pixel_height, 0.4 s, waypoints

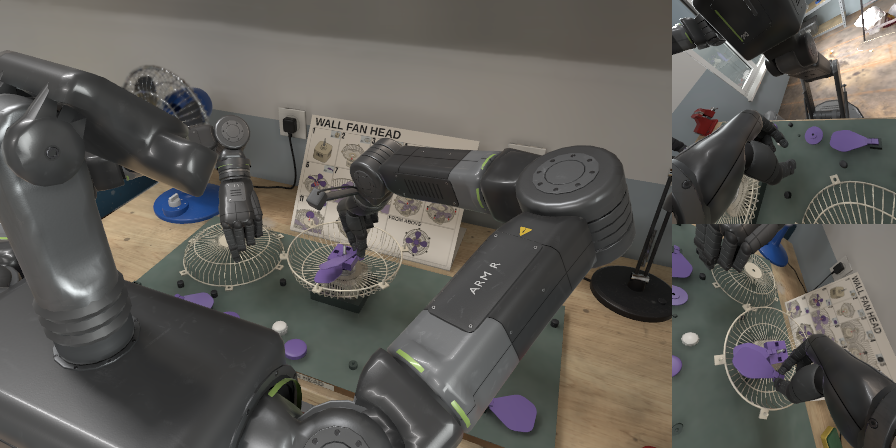R 38 536 728, 14 99 -6, -38 11 92, 0, tips 15 38 124, 16 57 125, 7 45 63, -10 43 56, -22 42 51. L -199 566 763, 0 100 -5, -23 4 97, 11, tips 15 -29 124, 15 -65 125, 6 -44 74, -10 -40 66, -21 -39 59. Base. Camera 714, 0 55 83, 100 1 0

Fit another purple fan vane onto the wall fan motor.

R341229178496565495500t501514495i502486494m500500500r500500500l500500501 L184261128500553499499t500500500i500500500m501500499r500500499l500499499 B500500500
